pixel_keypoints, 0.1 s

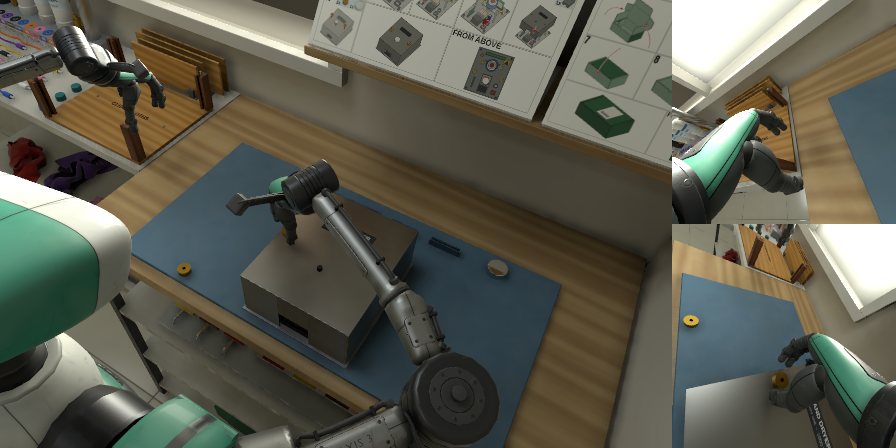R -90 4 899, -3 66 75, -33 -72 62, 44, tips 15 17 124, 24 76 125, 6 76 125, -10 40 66, -22 39 59. L -397 -229 1041, -3 67 74, -28 71 -65, 79, tips 15 0 124, 24 -94 125, 7 -94 126, -10 -40 66, -22 -39 60. Base. Camera 811, 4 -66 -75

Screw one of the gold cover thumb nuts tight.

R436420513444509514436475509t500500500i500501500m500499500r500500500l500500500 L295258501297357498324315502t500500500i500500500r500500499l500500500 B500500500
